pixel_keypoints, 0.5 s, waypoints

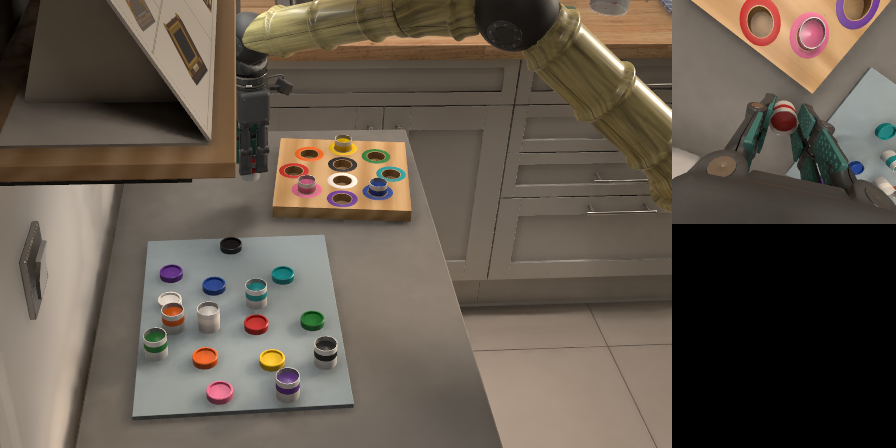R -154 -118 1702, -3 83 56, 32 54 -78, 31. Camera 1833, 3 -83 -56

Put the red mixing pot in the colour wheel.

R455285545452364541458379546
